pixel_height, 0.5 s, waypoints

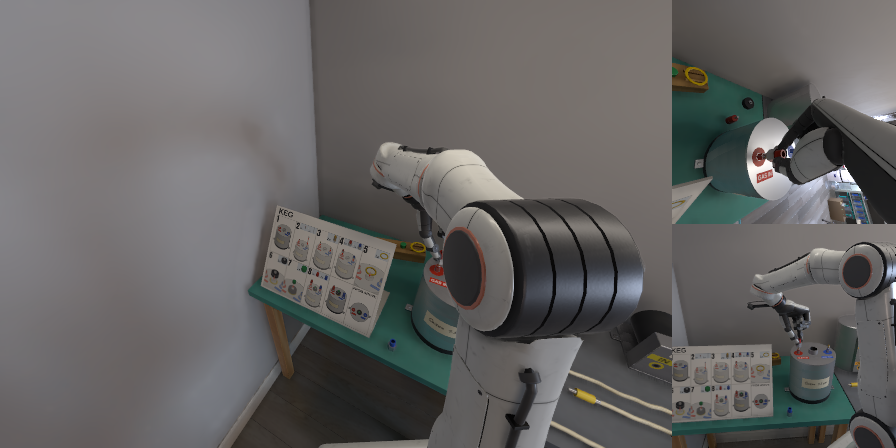R 285 503 525, 17 92 -35, 92 -2 39, 2, tips 21 51 176, 23 84 178, 9 64 89, -15 61 79, -31 60 72. Base. Camera 787, 0 61 79, 100 0 0

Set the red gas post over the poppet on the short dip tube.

R440254270500501500498t501510497i501490497m500499500r500500500l501500500 B500500500
